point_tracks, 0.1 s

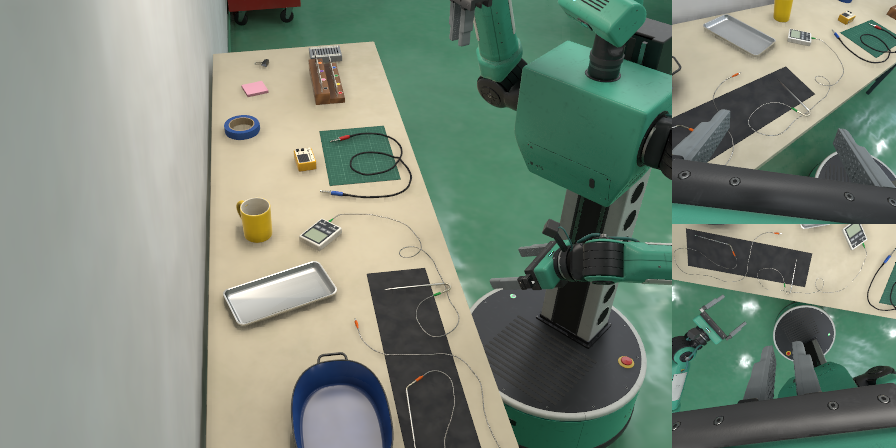R 231 -351 1414, 2 78 62, -45 -55 70, 19. L 361 89 1558, -64 10 76, 63 -51 59, 110. Camera 2098, -3 -78 -63
0: (464.5, -28.4, 1.339)
1: (464.8, 39.1, 1.400)
2: (453.1, 31.3, 1.428)
10: (560.9, 262.9, 1.467)
11: (525.4, 249.5, 1.596)
12: (494.6, 283.7, 1.520)

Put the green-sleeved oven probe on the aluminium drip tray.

0: (464.0, -23.0, 1.345)
1: (464.3, 43.9, 1.406)
2: (452.7, 36.1, 1.433)
10: (560.8, 262.9, 1.466)
11: (525.4, 249.6, 1.596)
12: (494.5, 283.8, 1.520)
